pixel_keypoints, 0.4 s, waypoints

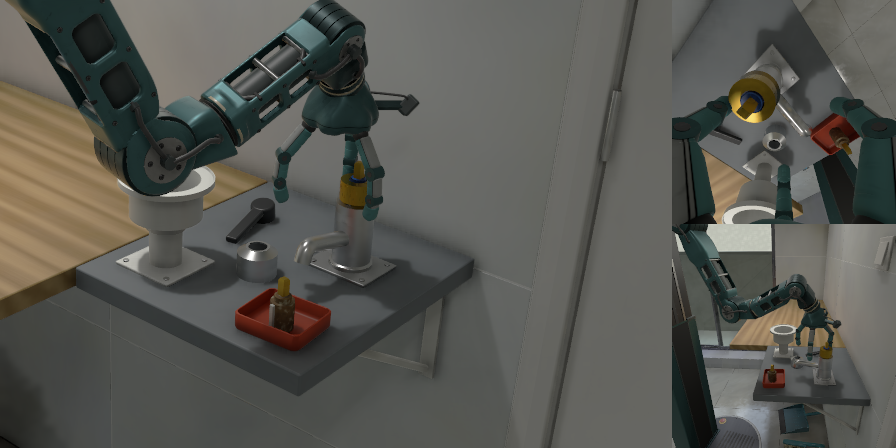R -3 -44 1478, -8 90 43, -30 39 -87, 121, tips 0 -71 152, 59 34 153, -59 34 153. Base. Camera 1606, 8 -90 -43

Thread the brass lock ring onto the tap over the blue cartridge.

R526315516534414516501471515t500500501i500500500m500500500 B500500499
